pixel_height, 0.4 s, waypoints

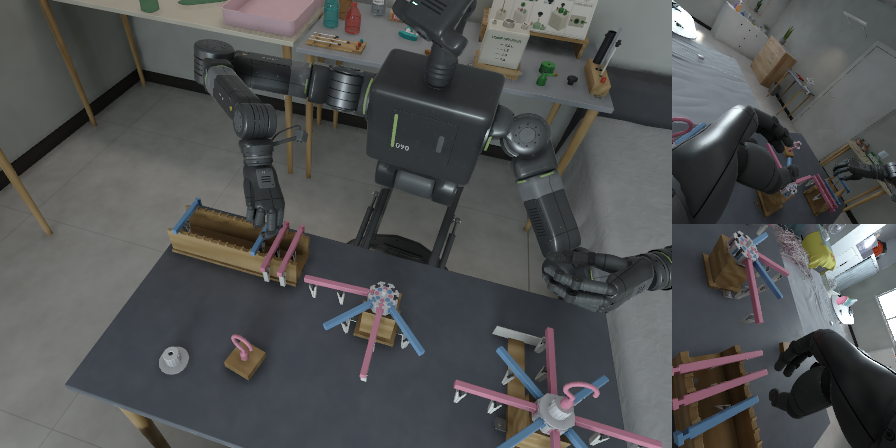R -114 688 628, -20 97 -10, 44 0 -90, 23, tips 15 28 124, 24 66 126, 7 66 125, -10 40 66, -22 39 59. L 384 530 421, -87 19 47, 48 1 88, 23, tips 15 -28 124, 23 -66 125, 6 -66 125, -10 -40 66, -21 -39 59. Base. Camera 861, 4 73 68, 100 -6 0

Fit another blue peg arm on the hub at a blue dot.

R211200173503442498501t500500500i500499500m500500500r500500500l500501500 L554265331500500500501t500500500i500500500m500500500r500500500l500500500 B500500500
